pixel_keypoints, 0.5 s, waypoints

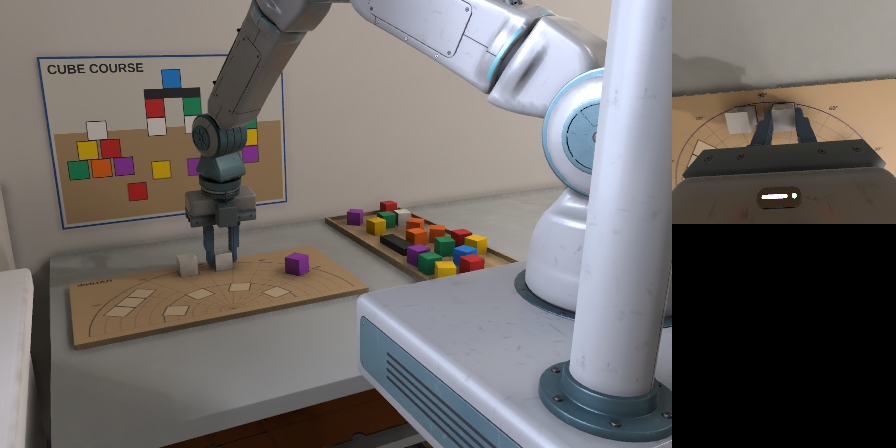R -202 56 1043, -7 90 44, 90 -13 41, 29. Base. Camera 382, -1 -96 -29

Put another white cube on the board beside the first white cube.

R384454501369552498402543503 B500500500
